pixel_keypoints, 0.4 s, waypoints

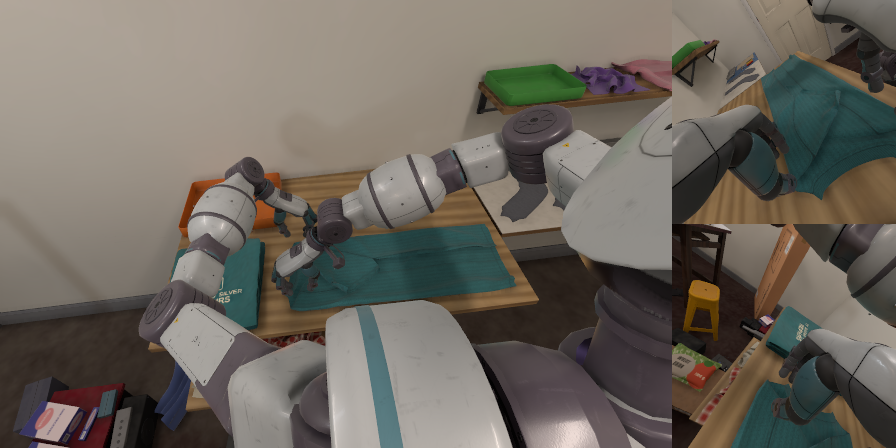R -101 175 957, 7 70 71, -99 11 -1, 38, tips 21 29 153, 30 87 154, 6 87 155. L -126 24 1106, 4 70 72, -100 9 -3, 38, tips 22 -29 153, 30 -87 155, 6 -87 154. Base. Camera 1660, -6 -71 -71

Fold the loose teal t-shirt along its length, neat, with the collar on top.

R459574549474610545456612545t500500500i500500500m500500500 L460490546454530542474527542t500500500i500500500m500501500
